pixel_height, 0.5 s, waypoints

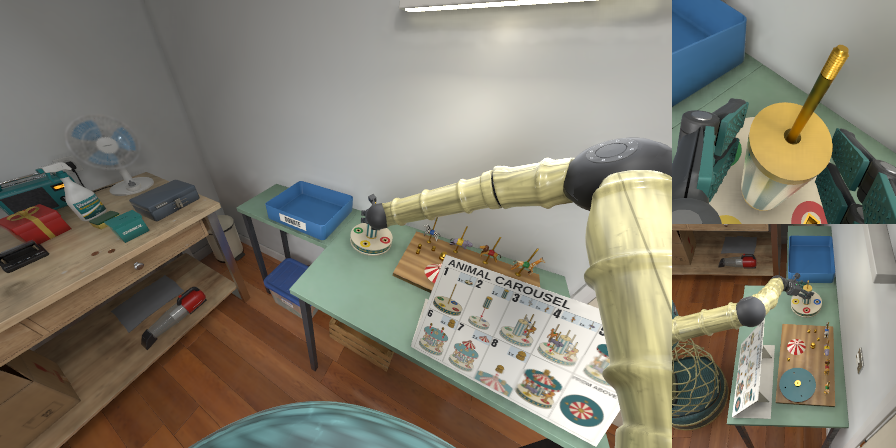R 161 572 769, 8 61 79, 99 0 -11, 68. Camera 711, 0 62 78, 100 0 0

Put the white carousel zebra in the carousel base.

R374216161500499500500
